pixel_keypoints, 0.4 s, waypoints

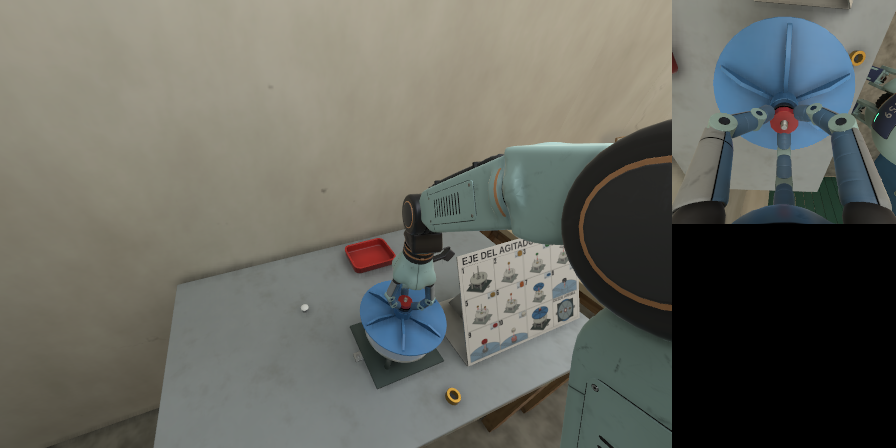R 165 179 623, 1 79 61, -11 61 -78, 26, tips 0 -21 147, 18 10 147, -19 11 147. Base. Camera 721, 0 -79 -61

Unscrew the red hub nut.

R576559501566597505569626496t500495500i504502500m496502500 B500500500
